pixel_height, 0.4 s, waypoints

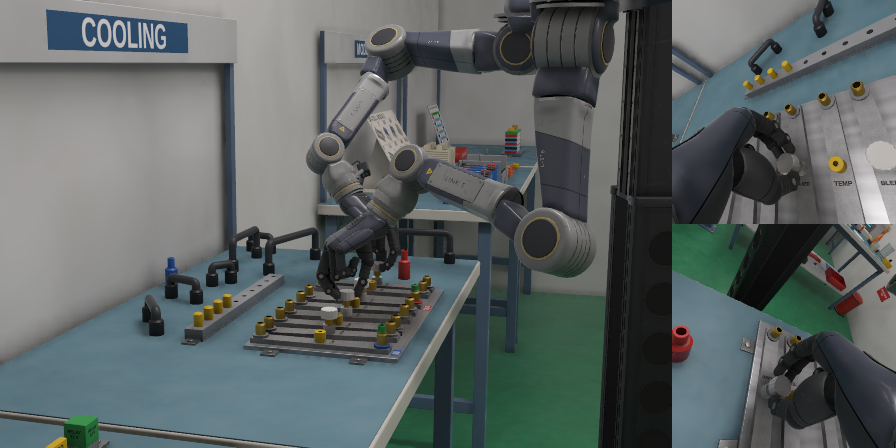R 80 382 1712, -1 100 -1, 83 0 -56, 22, tips 15 29 124, 24 66 125, 6 67 125, -10 41 66, -21 39 60. L 20 381 1492, 0 100 -1, 99 0 14, 20, tips 15 -29 124, 24 -64 125, 6 -66 125, -10 -41 66, -22 -39 59. Base. Camera 440, 0 18 98, 100 0 0

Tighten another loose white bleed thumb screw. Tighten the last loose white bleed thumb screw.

R376262057500541500483t502521493i499489497m499488495r500500495l502500495 L346289059500541500483t501483495i498509497m499508497r500500495l501499496 B500500500
